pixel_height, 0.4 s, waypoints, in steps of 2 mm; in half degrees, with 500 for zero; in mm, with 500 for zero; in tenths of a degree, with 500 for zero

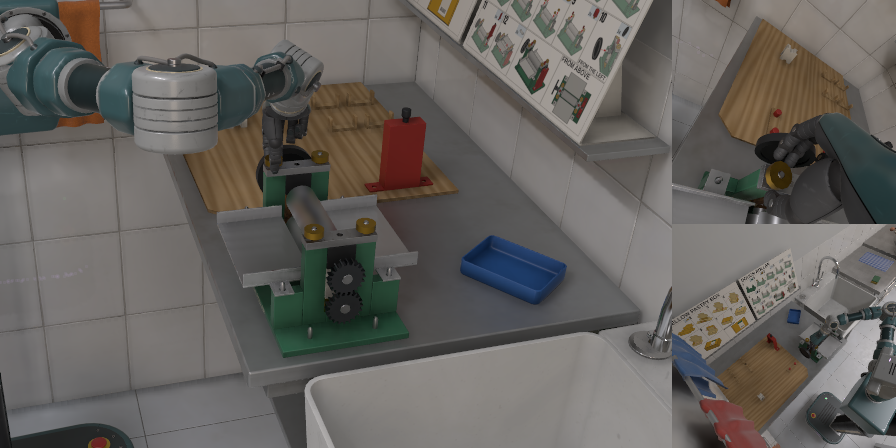R -63 712 1403, -2 100 0, -10 0 100, 33, tips 15 22 124, 24 71 125, 6 70 125, -10 40 66, -22 39 59. Base. Camera 1739, 3 51 86, 100 -6 0

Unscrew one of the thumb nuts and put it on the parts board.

R273157514499570499501t500500500i500500500m500500500r500500500l500500500 B500500500
